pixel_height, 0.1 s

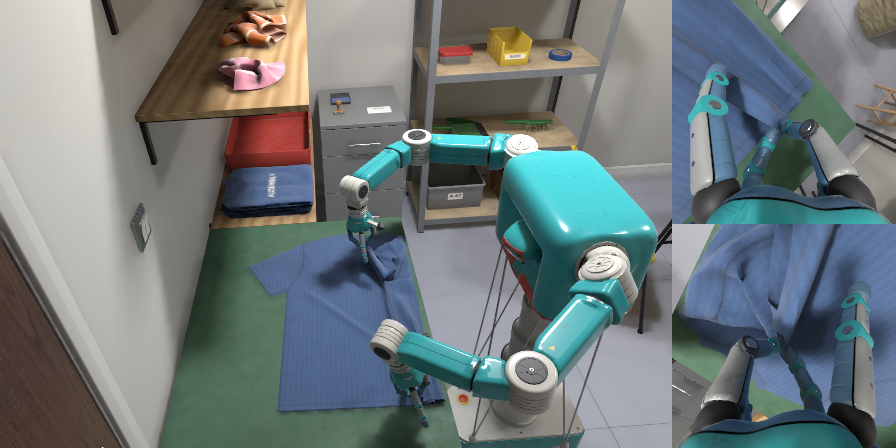R 44 1029 1239, 12 99 0, -99 12 -4, 0, tips 0 -8 121, 83 0 119, 0 4 119, -83 0 119. L 154 1067 719, 35 94 2, 93 -35 6, 0, tips 0 -1 121, 75 0 122, 0 -11 121, -84 0 118. Base. Camera 1112, -3 61 79, 100 4 0

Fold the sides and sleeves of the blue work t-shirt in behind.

R356248062500500499500t500520486i501500498m500475479r498500498 L415393040500500497500t500479483i500500500m500529477r499500499
